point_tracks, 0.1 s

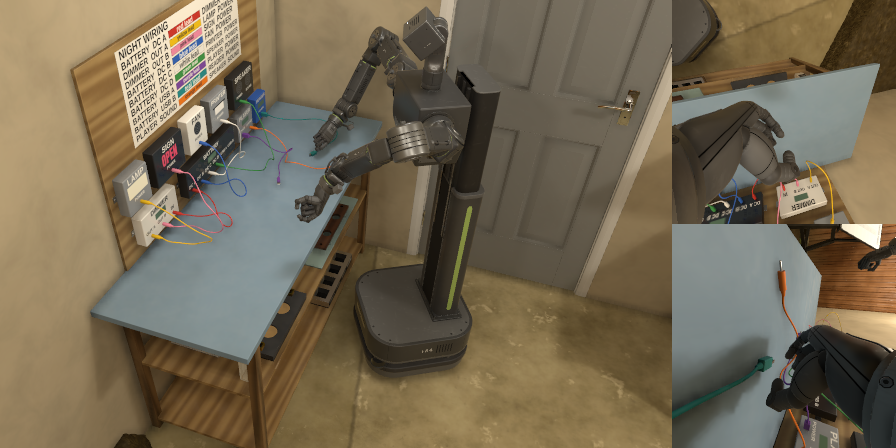R -85 -317 2456, -74 48 48, -7 65 -76, 20, tips 14 17 91, 14 62 92, 5 37 62, -9 34 56, -18 33 50. L -122 -35 1804, -95 29 -10, -15 -73 -67, 12, tips 14 -22 91, 14 -57 91, 5 -36 62, -8 -34 56, -18 -33 50. Base. Camera 2120, 3 -77 -64
0: (335.9, 129.0, 2.398)
1: (314.6, 142.6, 2.471)
2: (313.7, 148.0, 2.441)
3: (0.014, 0.017, 0.091)
4: (0.014, 0.062, 0.092)
5: (0.005, 0.037, 0.062)
6: (-0.009, 0.034, 0.056)
7: (-0.018, 0.033, 0.050)
10: (332.3, 199.8, 1.817)
11: (293.2, 207.4, 1.794)
12: (295.3, 215.4, 1.815)
13: (0.014, -0.022, 0.091)
14: (0.014, -0.057, 0.091)
15: (0.005, -0.036, 0.062)
16: (-0.008, -0.034, 0.056)
17: (-0.018, -0.033, 0.050)
base: (0.000, 0.000, 0.000)

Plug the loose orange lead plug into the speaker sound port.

0: (337.3, 122.0, 2.386)
1: (313.5, 134.4, 2.449)
2: (313.2, 139.8, 2.419)
6: (-0.009, 0.034, 0.055)
7: (-0.018, 0.034, 0.049)
10: (332.4, 199.8, 1.817)
11: (293.3, 207.4, 1.794)
12: (295.4, 215.3, 1.815)
13: (0.014, -0.022, 0.090)
16: (-0.008, -0.034, 0.055)
